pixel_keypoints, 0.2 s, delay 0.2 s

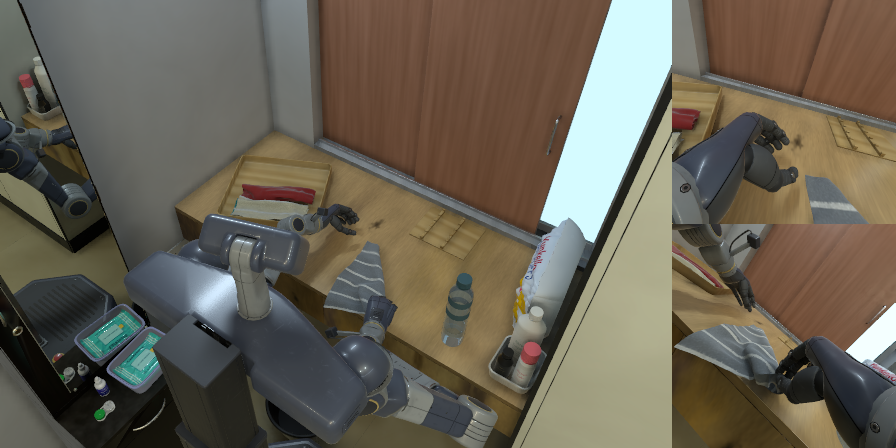R 116 249 1694, 15 22 96, 22 -96 18, 0, tips 17 46 121, 22 59 126, 4 55 124, -13 51 122, -28 53 109. L 56 5 1926, 79 44 41, -14 80 -59, 36, tips 15 -21 125, 21 -72 125, 4 -72 125, -12 -73 122, -27 -75 109. Base. Camera 2235, -1 -70 -72

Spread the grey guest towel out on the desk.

R536624500t501515493i499484494m500495497r500500500l500500500 L484466492511503493514479495t500502500i500498500m500498500r500498500l500499500 B500500500
